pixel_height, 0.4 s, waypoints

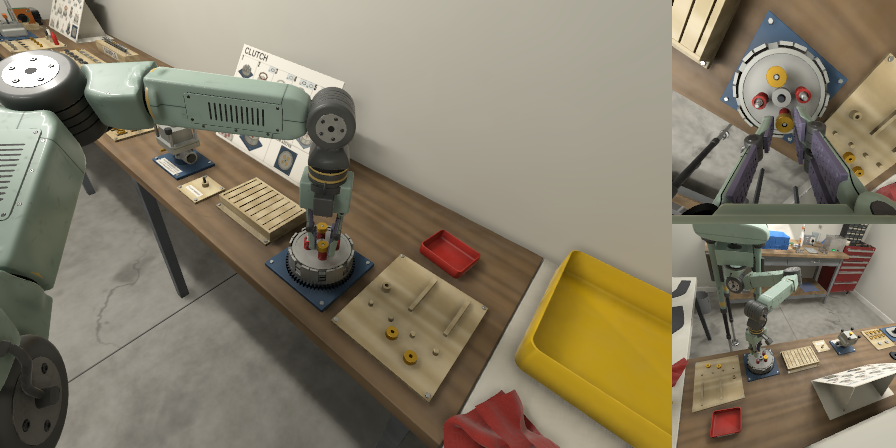R 11 442 449, 0 100 0, 100 0 -10, 25. Base. Camera 547, 5 66 75, 100 -8 0

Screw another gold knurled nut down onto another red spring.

R322240105500486500491 B500500500
